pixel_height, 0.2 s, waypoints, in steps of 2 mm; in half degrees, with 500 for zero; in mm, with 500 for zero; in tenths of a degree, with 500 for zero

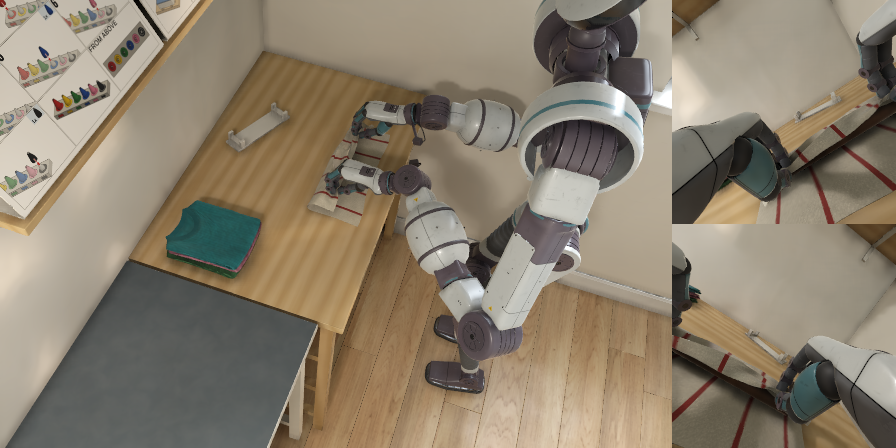R 158 1454 1435, -44 88 15, -83 -47 31, 0, tips 24 52 151, 30 70 153, 7 60 154. L 91 1463 1214, -43 89 16, 83 46 -31, 0, tips 22 -51 150, 30 -69 152, 6 -70 152. Base. Camera 2302, 4 80 60, 100 -6 0

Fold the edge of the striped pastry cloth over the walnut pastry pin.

R359134417501500501500t498492501i500505501m499514501 L338189417501500502510t499511502i500492502m500491502 B500500500
